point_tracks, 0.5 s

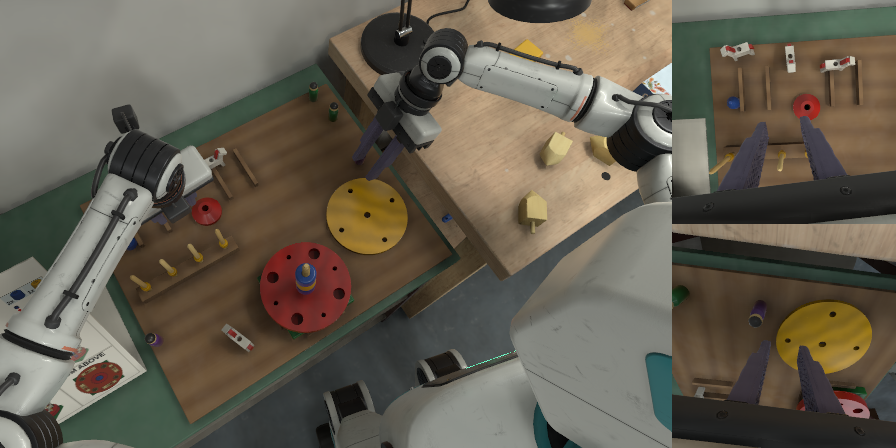R 58 -112 878, -38 50 78, 52 81 -27, 36. L -261 -27 758, -21 14 97, 79 -56 26, 43. Base. Camera 871, 7 -34 -94
0: (396.7, 119.9, 0.785)
1: (357.9, 151.6, 0.886)
2: (374.0, 174.8, 0.871)
10: (163.0, 190.6, 0.642)
11: (190.3, 195.5, 0.766)
12: (156.1, 216.8, 0.750)
base: (0.000, 0.000, 0.000)

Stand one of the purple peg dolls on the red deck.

0: (400.6, 98.4, 0.805)
1: (358.3, 128.8, 0.902)
2: (370.8, 152.7, 0.886)
10: (164.1, 190.8, 0.643)
11: (190.7, 195.5, 0.767)
12: (156.6, 216.9, 0.750)
